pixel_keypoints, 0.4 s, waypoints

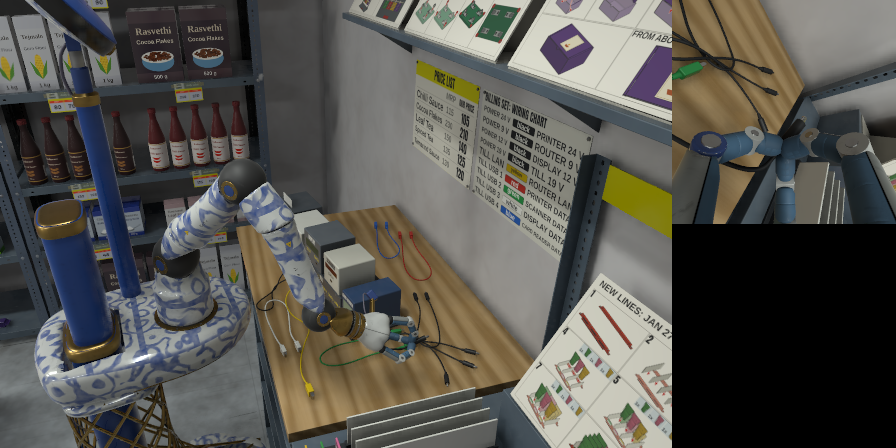R 181 276 1241, 87 32 37, 41 -4 -91, 1, tips 0 -10 133, 5 3 131, -8 6 133. Base. Camera 1790, -2 -89 -46

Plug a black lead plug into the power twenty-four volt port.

R531627482579629474581629478t500511492i489494491m513491489
